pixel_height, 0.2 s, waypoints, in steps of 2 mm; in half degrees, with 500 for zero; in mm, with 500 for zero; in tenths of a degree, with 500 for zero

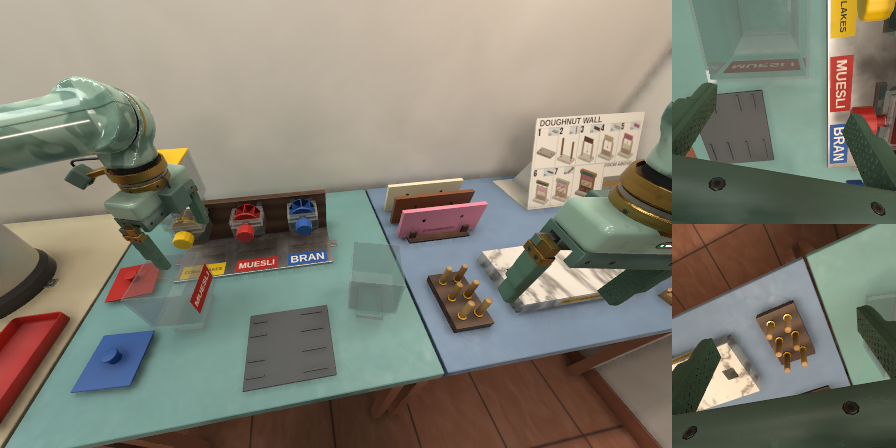R 264 247 150, 0 100 0, -100 0 3, 110. L -276 312 297, 0 100 0, 18 0 98, 102. Base. Camera 1309, 0 68 73, 100 0 0

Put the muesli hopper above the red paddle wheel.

R561290531500500500500 L155253491500474501508 B500500500
